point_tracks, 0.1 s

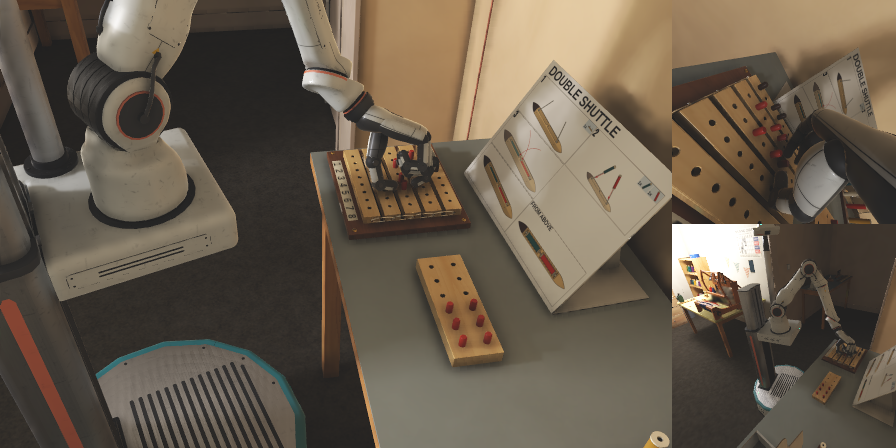R 146 -70 1303, 14 95 28, 98 -18 12, 13, tips 24 41 154, 25 89 157, 8 61 104, -14 57 90, -31 57 82. Camera 834, 2 -76 -66
0: (398.8, 132.2, 1.268)
1: (397.5, 190.8, 1.301)
2: (412.9, 188.0, 1.305)
3: (0.024, 0.041, 0.154)
4: (0.025, 0.089, 0.157)
5: (0.008, 0.061, 0.104)
6: (-0.014, 0.057, 0.090)
7: (-0.031, 0.057, 0.082)

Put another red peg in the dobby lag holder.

0: (398.6, 132.3, 1.268)
1: (397.4, 191.0, 1.300)
2: (412.7, 188.2, 1.304)
3: (0.024, 0.040, 0.156)
4: (0.025, 0.088, 0.156)
5: (0.008, 0.062, 0.105)
6: (-0.014, 0.057, 0.093)
7: (-0.030, 0.056, 0.084)
